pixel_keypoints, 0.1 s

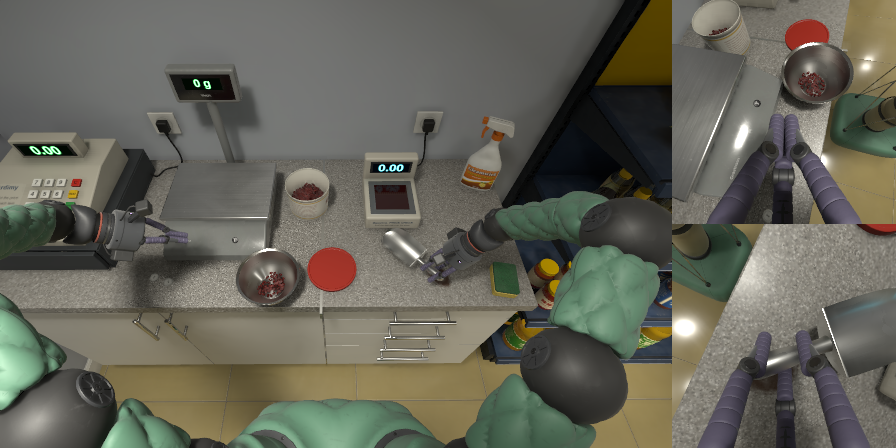R 261 132 965, -48 54 69, -77 -64 -4, 29. L -361 34 819, 72 16 68, 53 50 -68, 2. Camera 1782, 0 -59 -81

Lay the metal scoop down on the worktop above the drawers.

R621539504592574503587567504 L289509500348523503345517497
